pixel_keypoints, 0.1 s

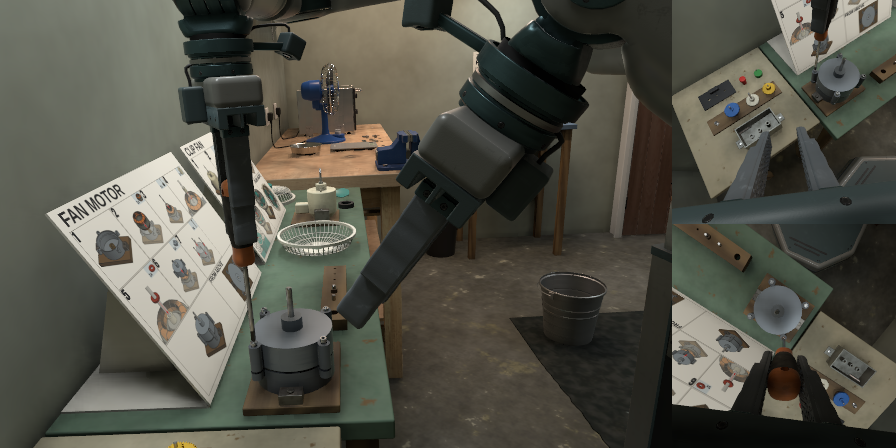R -109 5 565, 6 95 30, 42 25 -87, 32. L 27 56 393, -46 73 51, 47 -29 83, 35. Base. Camera 403, -5 -95 -30

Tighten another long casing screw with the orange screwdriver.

R393353503402503497407518511 L620430500 B500500500
